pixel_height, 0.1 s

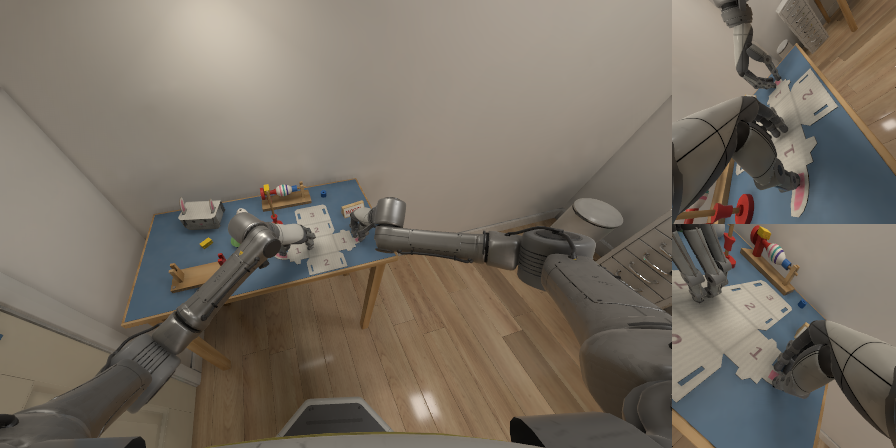R 80 677 546, 0 100 0, -47 0 88, 9, tips 16 37 135, 25 61 136, 7 64 135, -11 57 132. L -132 675 484, -6 97 24, -91 5 -41, 68, tips 12 -8 134, 25 -92 135, 6 -93 135, -11 -94 131. Base. Head -2 48. Camera 694, 0 75 66, 100 0 0

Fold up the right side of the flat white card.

R357234020501500494491t501510497i499495498m500498499r500499500 L296250014500500499499t500499500i500500500m500500500r500500500 B500500500
